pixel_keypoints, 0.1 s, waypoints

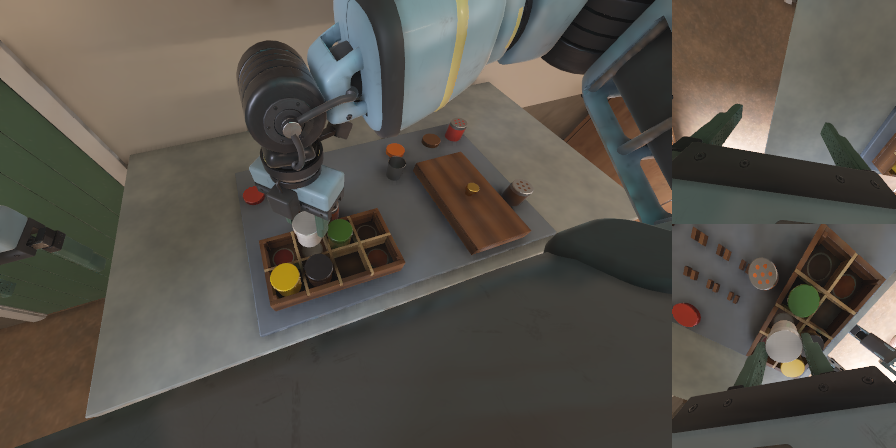R -48 -3 392, 1 52 85, 89 38 -24, 48. L -421 75 351, 0 53 85, 95 -28 17, 110. Base. Head -19 58. Camera 457, 0 -53 -85

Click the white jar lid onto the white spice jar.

R463441591458500562486518571 L119515497264554499163596499 B500499500 E502497
